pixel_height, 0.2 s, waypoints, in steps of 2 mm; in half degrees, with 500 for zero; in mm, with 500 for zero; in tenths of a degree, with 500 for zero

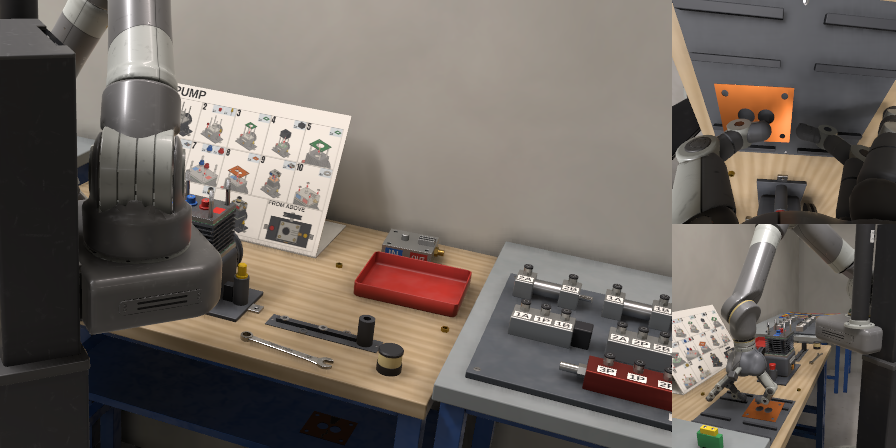R -466 785 1638, 11 99 -4, 31 0 95, 30, tips 0 -28 158, 30 125 157, 0 25 160, -30 125 157. Base. Camera 1596, 4 39 92, 100 -9 0

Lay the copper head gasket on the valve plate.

R054255395500499500500t500500500i500499500m500500500r500499500 B500500500
